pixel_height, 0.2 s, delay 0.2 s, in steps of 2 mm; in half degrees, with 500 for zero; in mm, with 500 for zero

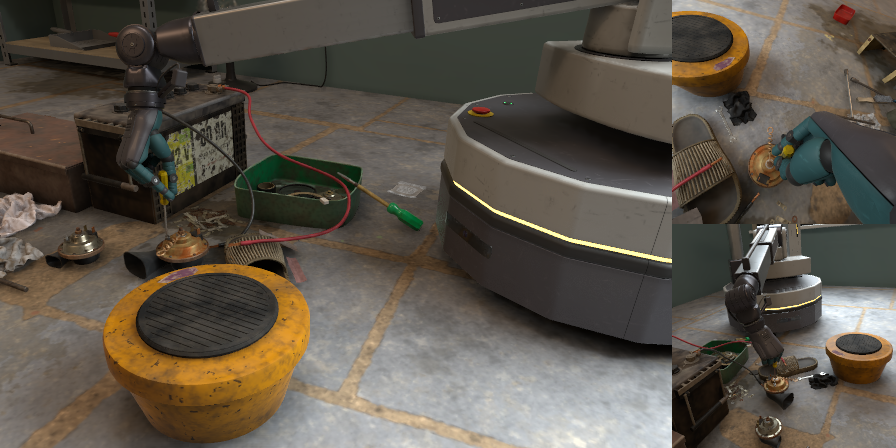R -271 369 855, 47 88 11, -59 41 -70, 0, tips 17 49 121, 27 60 122, 5 36 116, -8 29 69, -17 31 62. Camera 517, 1 45 89, 100 -3 0

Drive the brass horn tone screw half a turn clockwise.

R170188073t499503499i496489497m501511506r500500499l501500501
